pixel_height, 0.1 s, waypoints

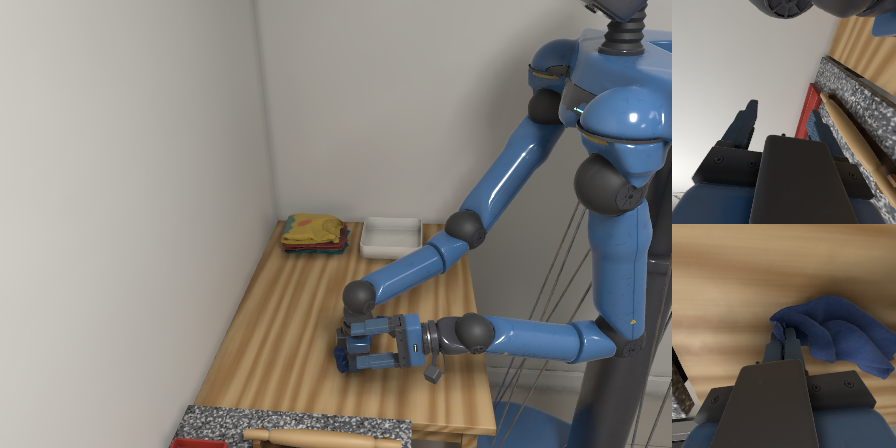R 2 921 961, -8 99 11, -9 -12 99, 8. L 15 717 799, -99 12 2, 12 99 -7, 71. Base. Camera 937, -2 48 88, 100 5 0

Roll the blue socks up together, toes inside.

R353364014500500500496 L359345222489502501500 B500500500
